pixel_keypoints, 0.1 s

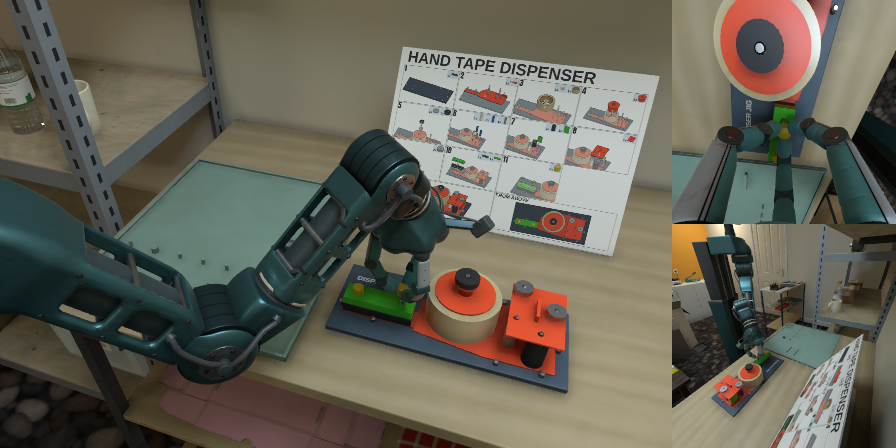R 95 87 738, 1 78 63, -65 49 -59, 10, tips 0 -13 152, 12 7 152, -11 7 152. Base. Camera 614, -1 -78 -63

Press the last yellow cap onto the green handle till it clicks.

R572492501570584497561596505t500513493i483490489m517491489 B500500500
